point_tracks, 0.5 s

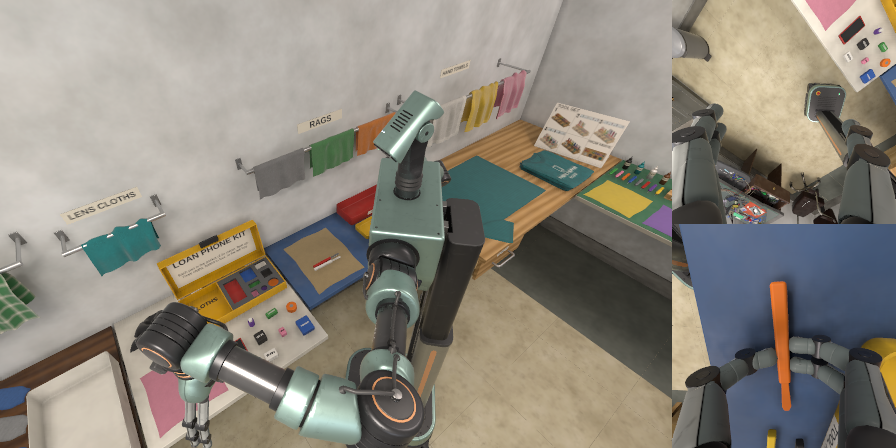R 227 117 1751, 3 72 69, -69 -49 54, 9, tips 0 -14 129, 12 12 130, -12 12 130. L -223 328 647, 3 73 69, 18 -68 71, 126, tips 0 75 145, 12 -74 147, -12 -74 147. Base. Camera 2072, -3 -73 -69
0: (380.9, 229.1, 1.668)
1: (381.5, 247.3, 1.743)
2: (377.2, 244.3, 1.759)
3: (0.000, -0.014, 0.129)
4: (0.012, 0.012, 0.130)
5: (-0.012, 0.012, 0.130)
10: (197.7, 368.9, 0.565)
11: (232.5, 359.2, 0.699)
12: (199.4, 439.9, 0.596)
13: (0.000, 0.075, 0.145)
14: (0.012, -0.074, 0.147)
15: (-0.012, -0.074, 0.147)
base: (0.000, 0.000, 0.000)

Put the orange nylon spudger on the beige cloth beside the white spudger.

0: (381.0, 227.5, 1.661)
1: (381.0, 245.3, 1.738)
2: (378.0, 243.3, 1.749)
3: (0.000, -0.011, 0.127)
4: (0.012, 0.010, 0.130)
5: (-0.012, 0.010, 0.130)
10: (197.8, 368.6, 0.565)
11: (232.5, 358.9, 0.700)
12: (199.5, 439.6, 0.596)
